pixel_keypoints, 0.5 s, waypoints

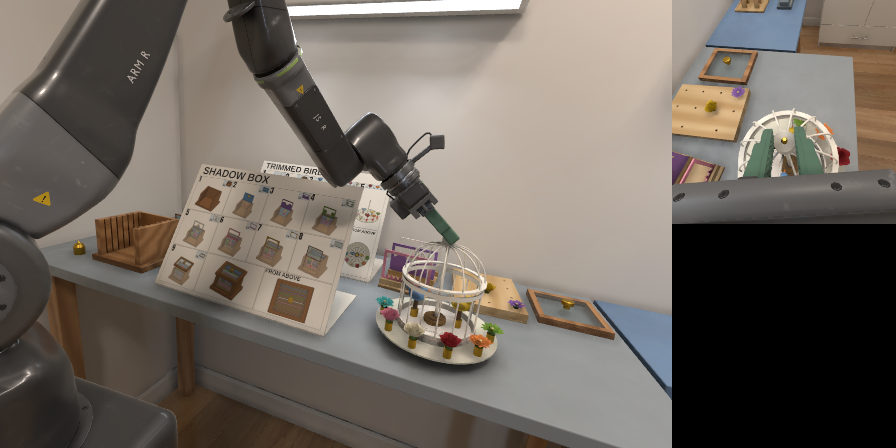R 205 19 612, 67 74 10, -12 25 -96, 22. Base. Camera 1162, 9 -96 -25

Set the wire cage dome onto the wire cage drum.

R568446502609517486611522520 B500500500
